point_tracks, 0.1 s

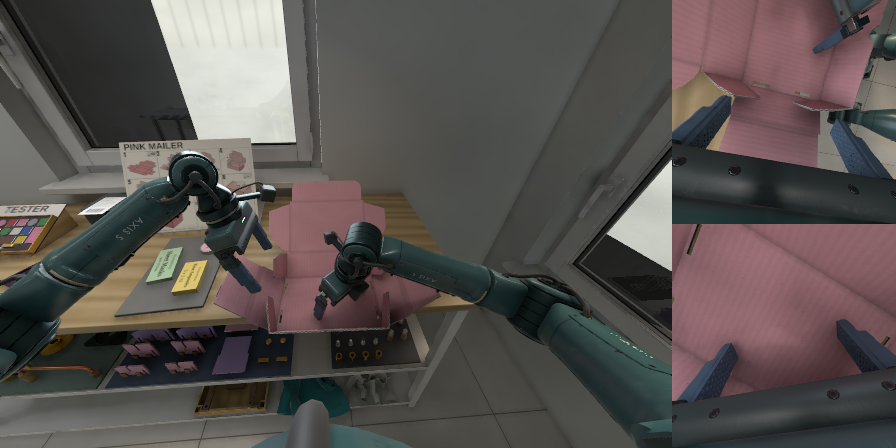R 4 175 530, -20 67 71, 71 -41 58, 110. L -156 81 462, 31 77 56, 6 57 -82, 110. Base. Camera 1204, 0 -82 -57
0: (348.8, 270.6, 0.444)
1: (315.8, 314.6, 0.492)
2: (354.6, 281.7, 0.567)
10: (225.8, 216.8, 0.394)
11: (251.9, 288.0, 0.409)
12: (265.5, 242.3, 0.515)
base: (0.000, 0.000, 0.000)

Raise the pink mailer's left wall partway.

0: (348.4, 273.5, 0.450)
1: (315.7, 317.3, 0.497)
2: (354.1, 284.4, 0.573)
10: (235.1, 220.2, 0.422)
11: (259.1, 287.3, 0.433)
12: (270.8, 244.6, 0.541)
